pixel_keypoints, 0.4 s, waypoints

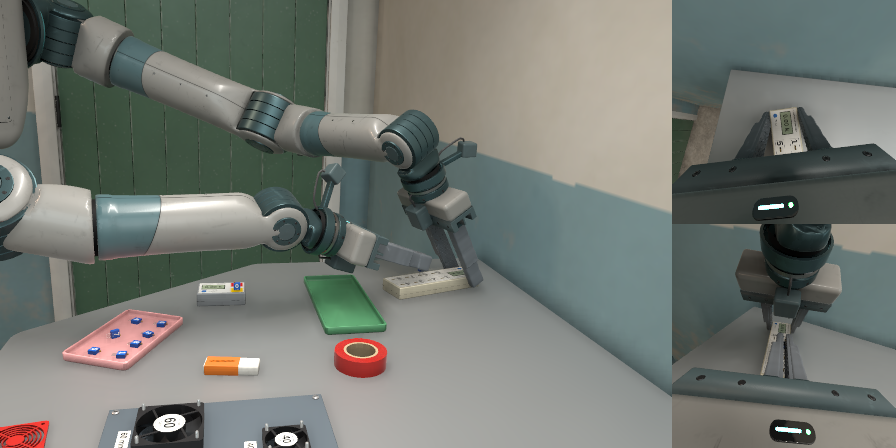R 133 58 903, 82 25 51, 46 23 -85, 4. L 213 81 961, 41 80 44, 47 24 -85, 50. Camera 332, 4 -97 -25

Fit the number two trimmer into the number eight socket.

R492527497551550495558556500 L601485499636578504613562495
